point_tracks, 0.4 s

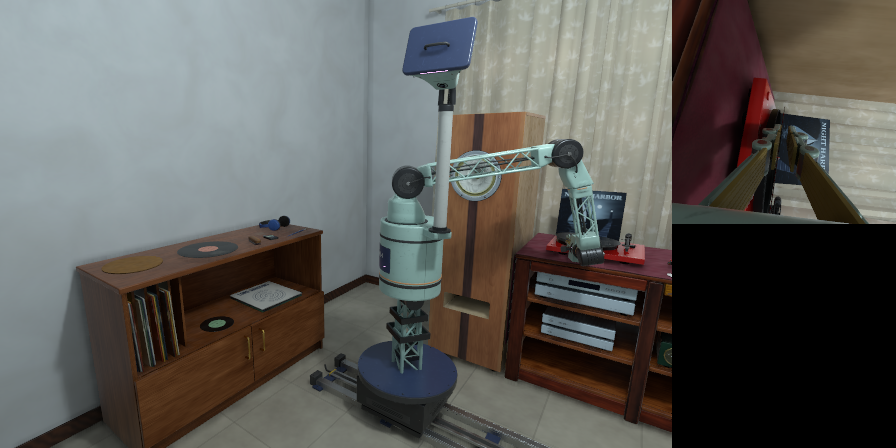R 1227 85 1990, 32 -16 93, 4 -98 -18, 13. Base. Camera 555, -1 -98 -22
0: (575.5, 244.1, 1.878)
1: (568.8, 242.3, 1.993)
2: (569.8, 236.1, 1.987)
base: (0.000, 0.000, 0.000)

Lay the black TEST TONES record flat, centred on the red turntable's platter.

0: (573.9, 245.3, 1.871)
1: (567.3, 243.4, 1.986)
2: (568.3, 237.3, 1.980)
